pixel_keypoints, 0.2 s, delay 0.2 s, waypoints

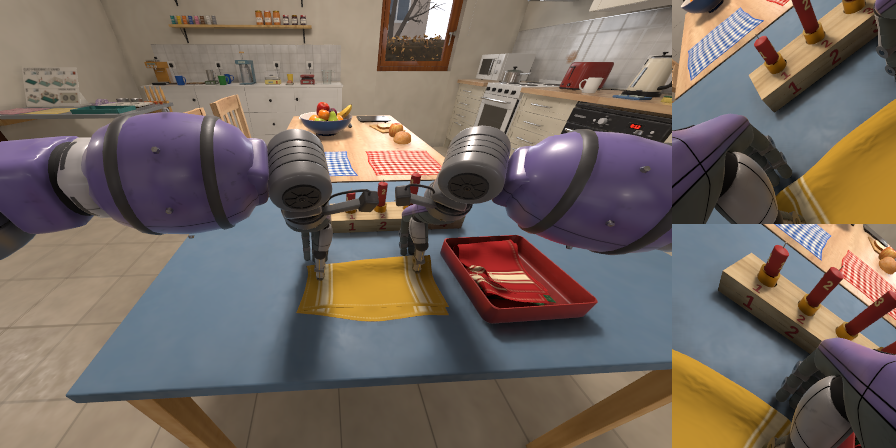R 148 64 453, 1 91 42, -3 -42 91, 44, tips 15 18 126, 21 76 128, 3 79 127, -14 78 124. L -29 75 435, 1 91 42, 3 42 -91, 39, tips 15 -21 125, 21 -75 126, 4 -75 126, -13 -76 123. Base. Camera 336, 0 -82 -57

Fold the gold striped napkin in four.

R585448479582556476566514526t500484498i501515497m501513499r502514498 L481456486483564491484526525t500511499i500491499m500491500r500491498 B501500500
